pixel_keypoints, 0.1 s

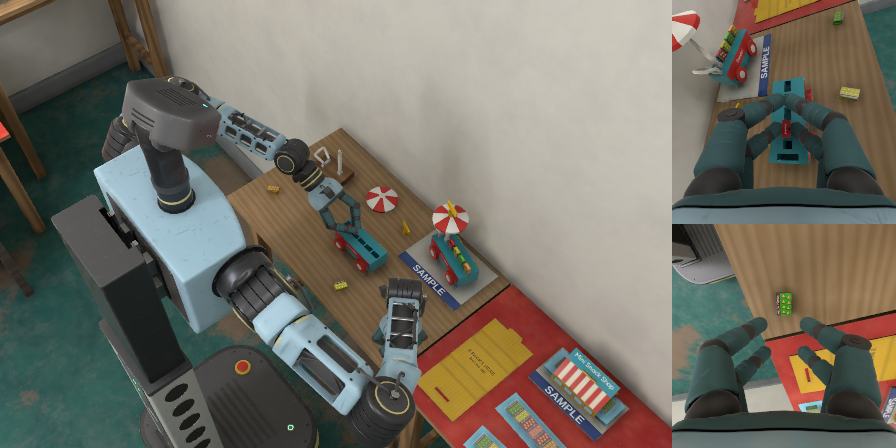R 138 268 1672, 1 58 81, 91 -34 23, 33, tips 19 -25 131, 19 24 131, -19 24 131, -19 -23 131. L 40 4 1811, 65 73 21, -73 67 -9, 0, tips 19 7 130, 19 -7 130, -19 -8 131, -19 14 131. Base. Camera 1578, -2 -58 -81

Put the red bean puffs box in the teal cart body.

R564640500549686500572671500t500500500i500500500m500500500r500500500 L484449502t500498499i500503499m500505498r500495498 B500500500
